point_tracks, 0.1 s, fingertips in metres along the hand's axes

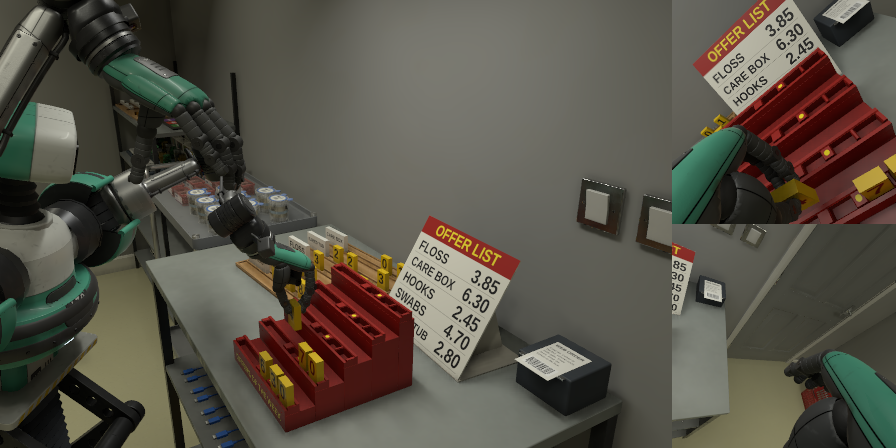R -171 -56 639, 1 94 33, 99 2 -11, 96, tips 15 -12 123, 21 106 124, 4 106 125, -13 107 122, -28 104 102. L -76 153 1058, 1 94 35, -87 18 -46, 9, tips 15 -33 124, 24 -56 126, 7 -58 125, -10 -43 56, -22 -42 51. Base. Camera 660, -1 -94 -34
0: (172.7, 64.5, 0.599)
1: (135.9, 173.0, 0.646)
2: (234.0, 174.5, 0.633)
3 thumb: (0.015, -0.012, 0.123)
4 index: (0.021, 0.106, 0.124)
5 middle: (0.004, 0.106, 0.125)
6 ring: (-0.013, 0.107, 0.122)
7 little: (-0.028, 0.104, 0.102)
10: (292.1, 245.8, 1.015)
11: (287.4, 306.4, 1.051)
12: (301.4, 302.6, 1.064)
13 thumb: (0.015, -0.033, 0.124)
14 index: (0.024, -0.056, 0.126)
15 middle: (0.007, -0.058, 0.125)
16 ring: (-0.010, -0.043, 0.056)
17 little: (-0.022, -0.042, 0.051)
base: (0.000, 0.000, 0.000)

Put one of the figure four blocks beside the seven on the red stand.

0: (172.6, 64.4, 0.599)
1: (135.8, 172.8, 0.646)
2: (233.9, 174.3, 0.633)
10: (290.3, 258.4, 0.998)
11: (287.8, 319.1, 1.035)
12: (297.6, 316.3, 1.044)
13 thumb: (0.017, -0.048, 0.120)
14 index: (0.022, -0.048, 0.123)
15 middle: (0.006, -0.051, 0.121)
